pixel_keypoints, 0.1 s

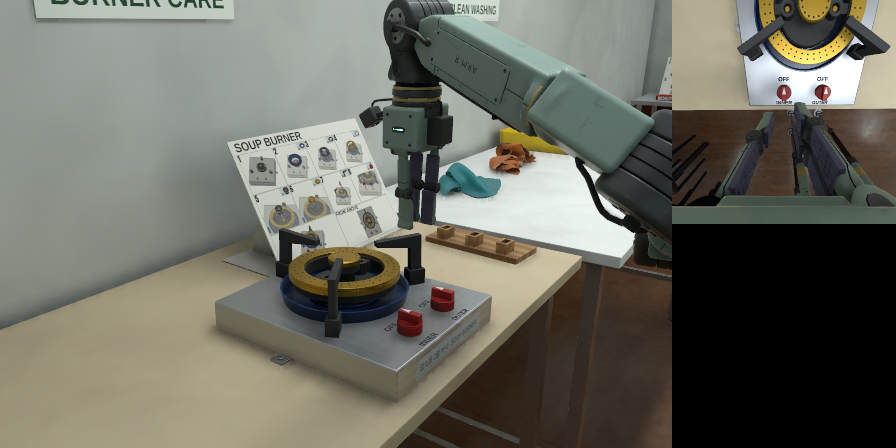R 107 -16 831, 1 95 31, 62 -25 74, 25. Base. Camera 479, -1 -95 -31

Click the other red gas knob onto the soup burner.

done
